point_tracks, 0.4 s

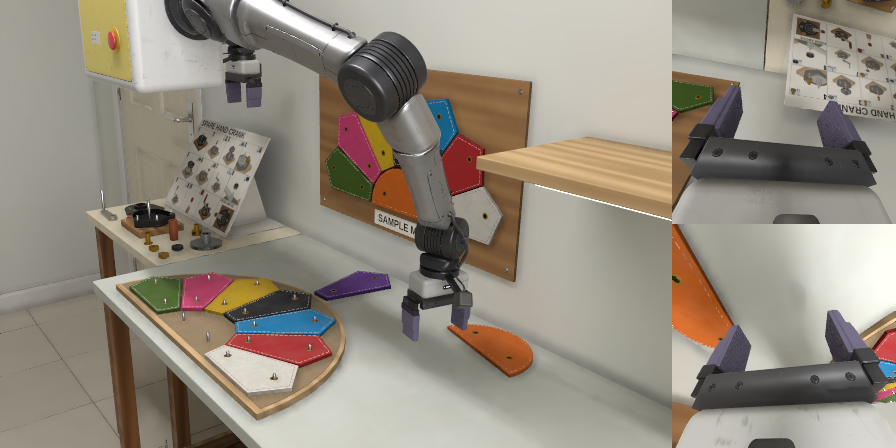R 179 183 1275, -2 95 31, -89 12 -43, 94. L -240 -323 1845, 0 95 31, -59 -25 77, 94. Base. Camera 639, 0 -95 -31
0: (438.9, 262.5, 1.237)
1: (460.2, 318.8, 1.299)
2: (407.4, 330.4, 1.250)
10: (241.0, 52.0, 1.808)
11: (232.4, 96.7, 1.889)
12: (253.8, 101.7, 1.802)
base: (0.000, 0.000, 0.000)

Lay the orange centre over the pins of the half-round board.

0: (502.1, 271.4, 1.232)
1: (527.4, 331.2, 1.278)
2: (466.7, 335.8, 1.261)
10: (241.0, 51.9, 1.809)
11: (232.4, 96.7, 1.889)
12: (253.8, 101.7, 1.802)
